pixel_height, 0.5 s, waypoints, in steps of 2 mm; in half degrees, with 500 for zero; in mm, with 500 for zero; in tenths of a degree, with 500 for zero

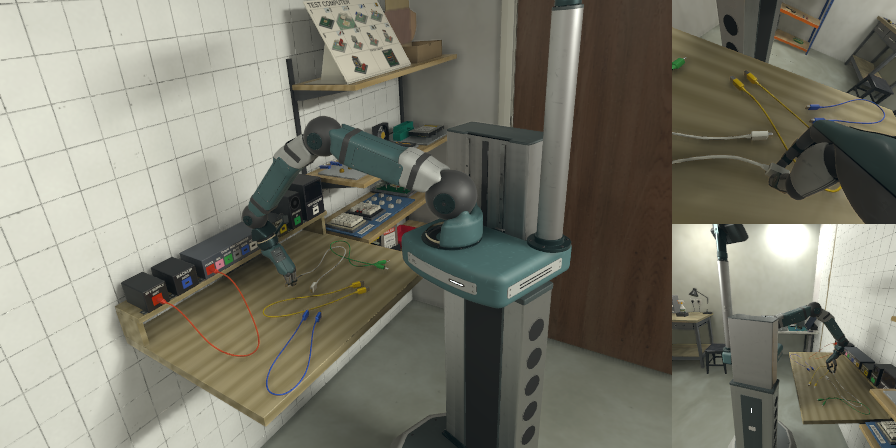R -222 747 1296, 1 92 40, 50 34 -80, 0, tips 15 37 124, 16 60 125, 7 44 64. Base. Camera 1589, -4 40 91, 99 11 0

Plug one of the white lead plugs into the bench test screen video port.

R289278422518539511500t500505498i501495498m500500500 B500500499
